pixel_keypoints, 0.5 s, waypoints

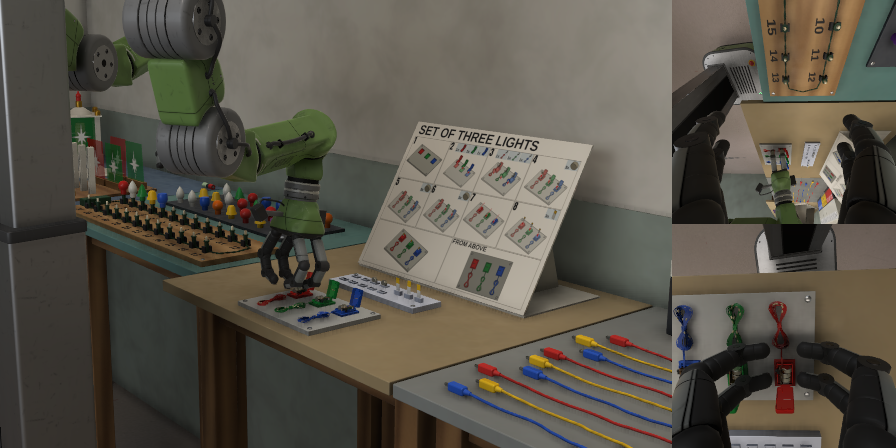R -78 106 1680, -13 99 8, -61 -15 78, 26, tips 18 -21 130, 18 21 130, -18 21 131, -18 -21 131. L -264 -131 1946, 21 97 -10, 82 -12 56, 126, tips 18 74 147, 18 -74 147, -18 -74 147, -18 74 147. Base. Camera 489, 0 -98 -21

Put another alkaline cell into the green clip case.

R462496502458605501442595504t500500501i500500500m500500500r500500500 L352309500396393500329402500 B500500500
